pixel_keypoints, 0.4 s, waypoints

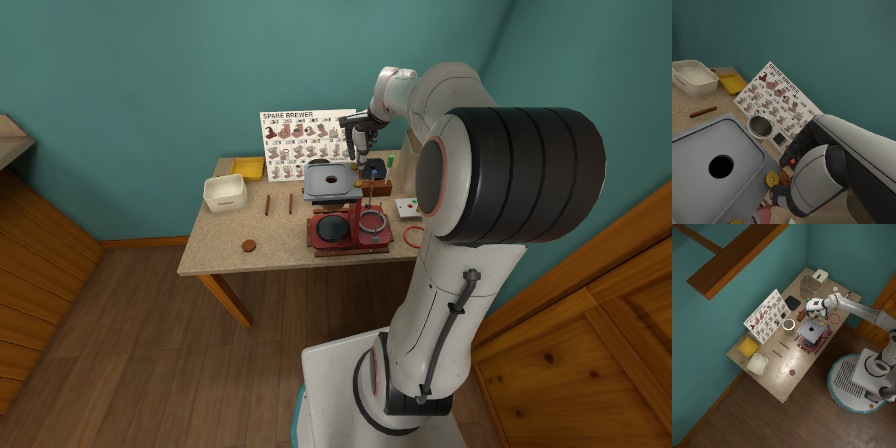R 65 -208 803, 1 64 77, -33 -72 61, 20, tips 18 37 177, 22 95 178, 9 61 105, -14 57 94, -31 55 85. Base. Camera 786, 0 -64 -77

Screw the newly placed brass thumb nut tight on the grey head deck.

R514359474514416480511408474t504503499i500500500m500500500l500501499 B500500500
